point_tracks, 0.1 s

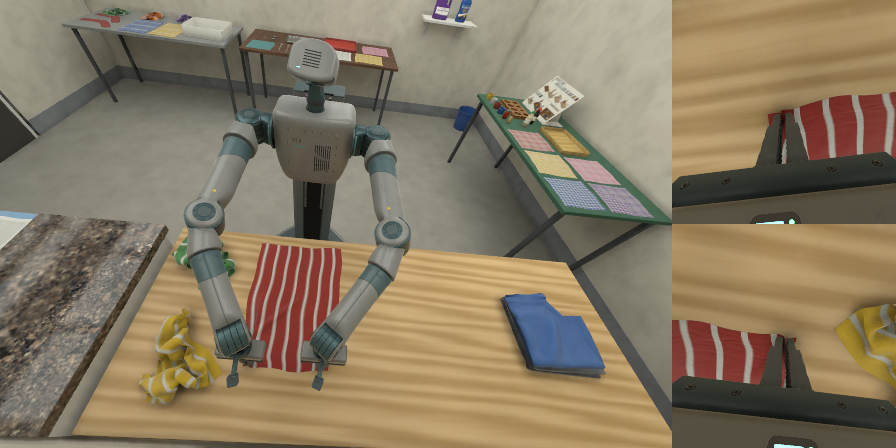R -284 450 810, -11 65 75, -99 -11 -5, 6. L -50 468 824, -11 65 75, -99 -11 -4, 7. Base. Camera 1752, 11 -63 -77
0: (241.9, 350.7, 0.720)
1: (252.3, 360.7, 0.811)
2: (244.2, 360.0, 0.810)
10: (322.5, 354.3, 0.734)
11: (316.0, 363.2, 0.823)
12: (324.1, 363.9, 0.824)
base: (0.000, 0.000, 0.000)

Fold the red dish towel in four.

0: (242.4, 350.8, 0.724)
1: (252.6, 360.9, 0.815)
2: (244.3, 360.2, 0.813)
10: (322.1, 354.5, 0.738)
11: (316.0, 363.3, 0.828)
12: (323.9, 364.0, 0.829)
